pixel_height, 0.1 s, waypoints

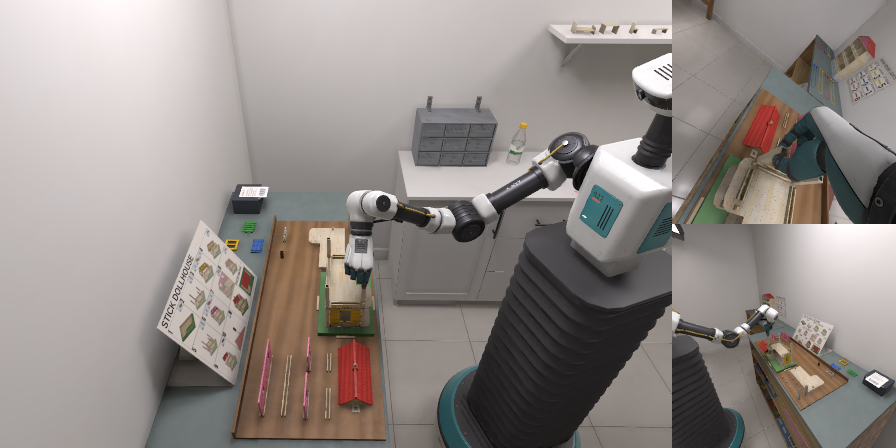R 80 891 831, -1 100 -4, -8 -4 -100, 1, tips 15 35 125, 16 58 126, 6 45 65, -10 42 57, -22 41 52. Base. Camera 1119, 0 63 77, 100 0 0

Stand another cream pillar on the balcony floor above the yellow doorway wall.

R363281228500500500499t501508498i501492498m500500500r500499500l501499500 B501500500
